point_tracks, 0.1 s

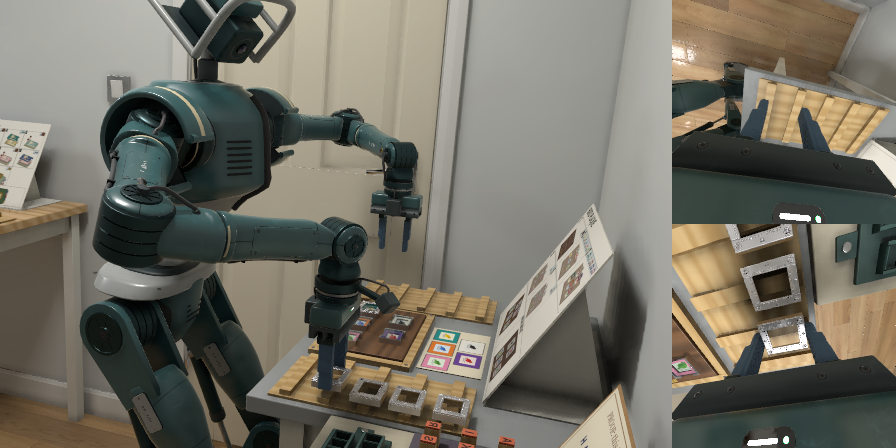R -6 226 1001, -6 97 22, -30 20 -93, 56. L 134 48 1523, -6 97 23, 95 12 -27, 43. Base. Camera 1282, 6 -97 -22
0: (336.2, 296.9, 0.974)
1: (338.6, 361.4, 1.037)
2: (323.1, 381.8, 0.966)
10: (396.6, 193.0, 1.496)
11: (405.9, 245.5, 1.515)
12: (379.3, 242.0, 1.532)
base: (0.000, 0.000, 0.000)

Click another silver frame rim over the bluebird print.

0: (339.1, 283.1, 0.985)
1: (340.5, 348.9, 1.044)
2: (327.1, 365.7, 0.981)
10: (396.6, 193.0, 1.496)
11: (405.8, 245.5, 1.515)
12: (379.3, 241.9, 1.532)
